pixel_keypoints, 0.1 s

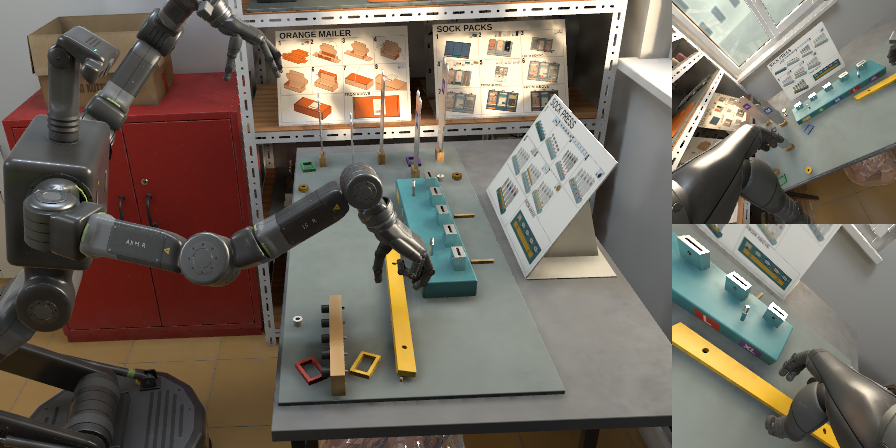R 121 107 1309, -14 87 47, 99 12 7, 58, tips 15 10 124, 24 83 126, 7 84 125, -10 40 66, -22 39 59. L -196 -350 1572, 4 87 48, -99 11 -12, 96, tips 15 12 123, 21 -106 124, 4 -106 125, -13 -107 122, -28 -104 102. Base. Camera 807, -4 -87 -48

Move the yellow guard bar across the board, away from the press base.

R573514506541588506583596506t500500500i500501500m500500500r500500500l500500500 L411197500 B500500500
